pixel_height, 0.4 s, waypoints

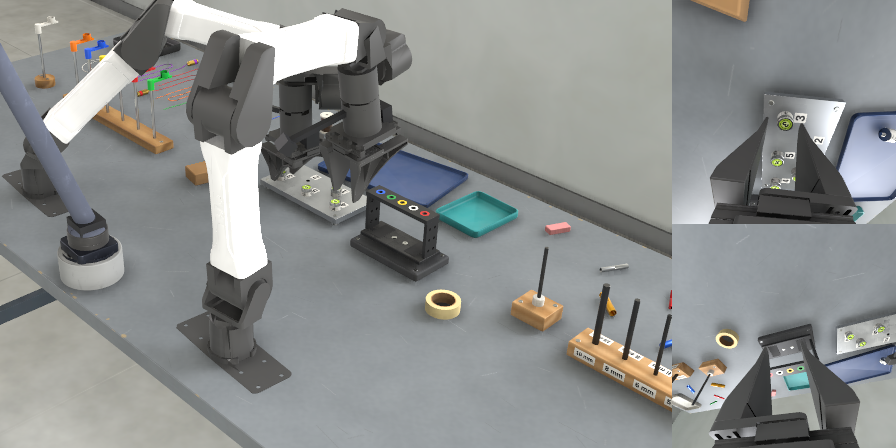R 34 725 1330, 12 99 10, -64 0 77, 42. L -75 849 1622, 2 100 0, 77 -2 63, 40. Camera 885, 1 51 86, 100 -3 0

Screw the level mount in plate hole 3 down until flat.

R345188160500500500500 L280167039496402496499
